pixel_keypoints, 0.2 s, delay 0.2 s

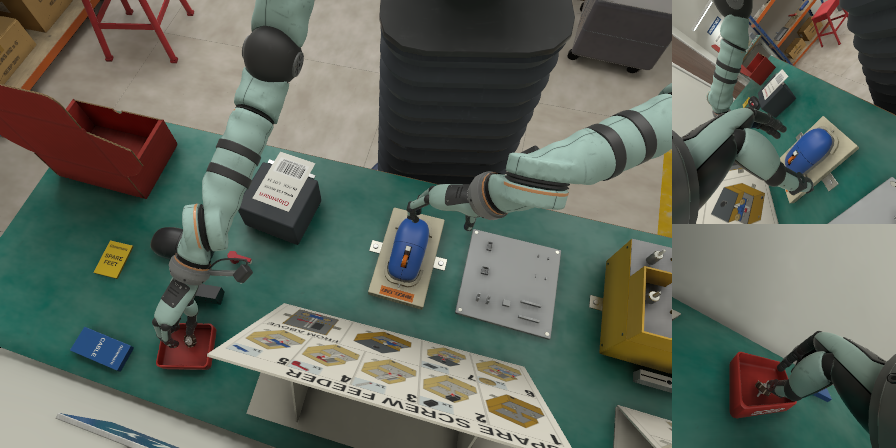R -259 189 796, -4 72 69, -62 53 -59, 8, tips 13 25 105, 13 54 106, 6 37 61. L 172 -8 763, 7 46 89, 95 24 -20, 70, tips 12 2 104, 18 -81 105, 3 -81 106. Base. Camera 821, -7 -46 -89

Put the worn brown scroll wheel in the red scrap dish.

R331554428355619438337640433t500500500i500500500m500500501 L617431499t500500500i500500500m500500500 B500500500
